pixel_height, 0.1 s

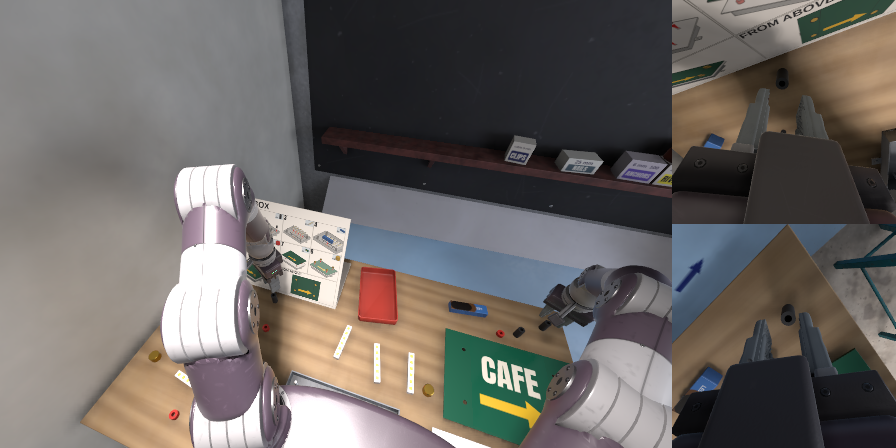R 620 723 358, 15 98 13, 67 0 -74, 32. L -196 689 451, 0 100 0, 66 0 -75, 31. Base. Camera 793, 0 70 72, 100 0 0

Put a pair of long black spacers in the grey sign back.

R552317067 L270284096 B500500500
